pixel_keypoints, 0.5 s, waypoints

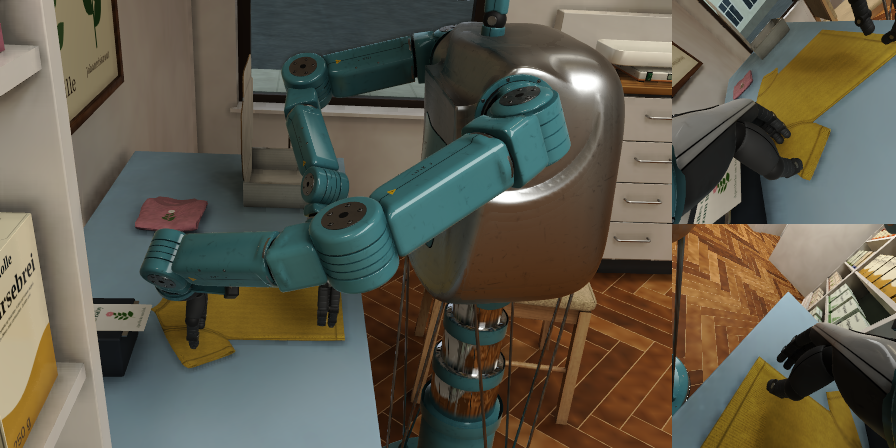R -14 156 1188, -5 90 44, 0 44 -90, 30, tips 15 25 124, 21 72 126, 4 69 125. L -233 177 1112, -5 89 44, 7 45 -89, 37, tips 15 -21 124, 21 -73 126, 4 -73 125. Base. Camera 710, 5 -90 -44

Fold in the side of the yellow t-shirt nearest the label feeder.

R495555497492630500493656495t500498500i500498500m500500500 L358579505358689502364656506t500501500i500500499m500500500 B500499500
